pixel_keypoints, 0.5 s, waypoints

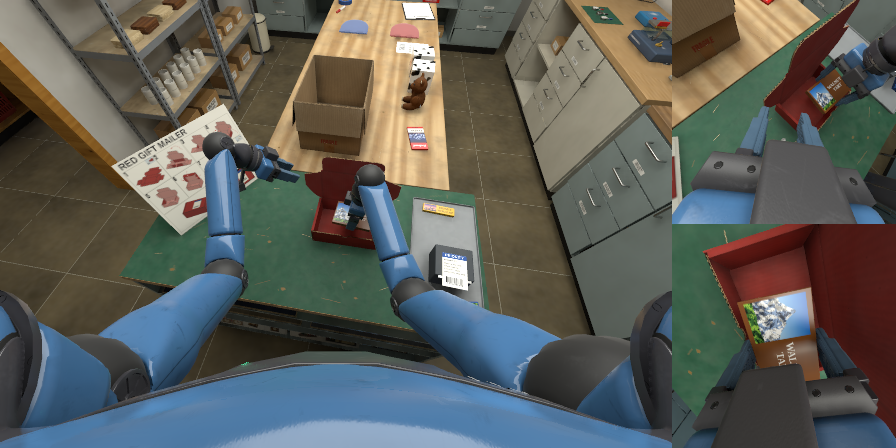R 61 -30 884, -12 40 91, 27 -87 41, 85. L -138 -159 799, 65 11 75, 44 75 -49, 42. Base. Head 0 58. Camera 849, 0 -53 -85

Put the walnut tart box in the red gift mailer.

R517458516508503514512468511 L420405499458432499451412499 B500500500
